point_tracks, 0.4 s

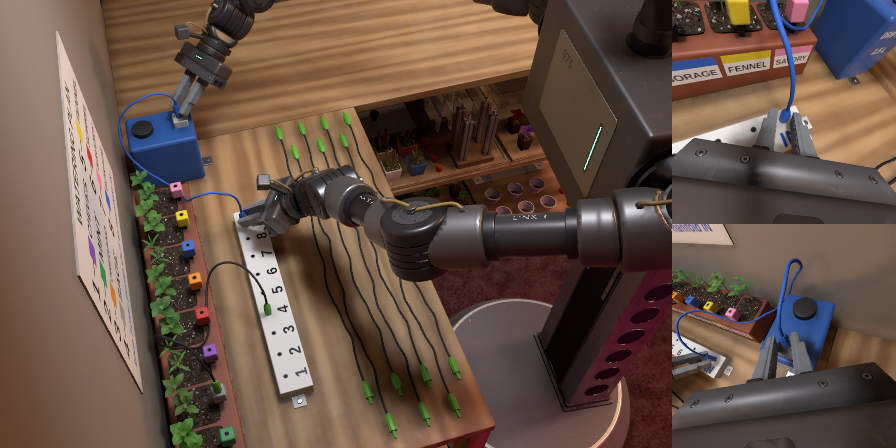R -321 -243 1480, -52 84 13, -74 -52 42, 19. L -180 -15 1456, -76 21 62, 26 -77 58, 19. Camera 1196, -1 -61 -79
0: (208.5, 54.3, 1.464)
1: (185.9, 109.6, 1.471)
2: (173.4, 101.0, 1.488)
10: (288.6, 202.1, 1.382)
11: (249.5, 208.2, 1.468)
12: (243.0, 223.0, 1.445)

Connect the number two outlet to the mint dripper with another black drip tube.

0: (220.3, 35.2, 1.446)
1: (203.0, 93.2, 1.469)
2: (189.1, 84.6, 1.482)
10: (303.8, 196.0, 1.329)
11: (268.0, 207.2, 1.423)
12: (260.3, 221.5, 1.399)
